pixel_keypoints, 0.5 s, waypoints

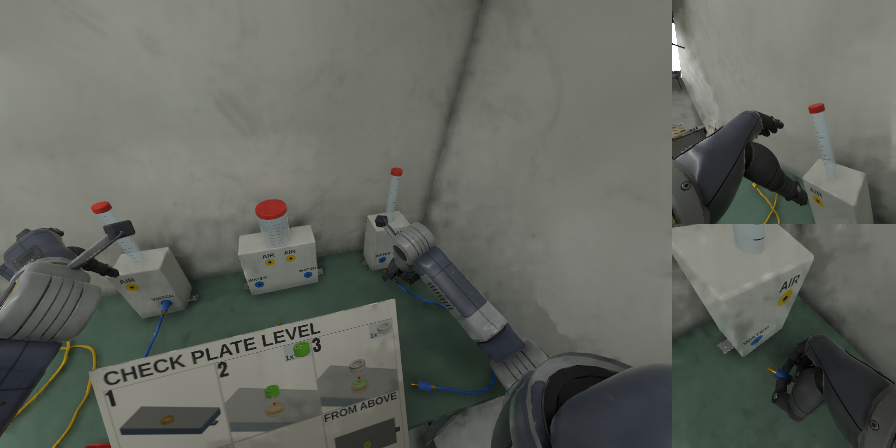R 158 159 696, -38 70 60, 75 -14 64, 2, tips 20 34 107, 18 57 109, 7 45 63, -10 43 55, -22 42 50. L -472 57 445, -34 21 92, 78 61 15, 96, tips 15 12 123, 21 -106 124, 4 -106 125, -13 -107 122, -28 -104 102. Base. Camera 595, 0 -80 -61

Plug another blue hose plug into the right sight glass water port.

R577553498550580526554580514t501512493i502489493m500500499r500500500l500500500 L194532500m500500500 B500500500
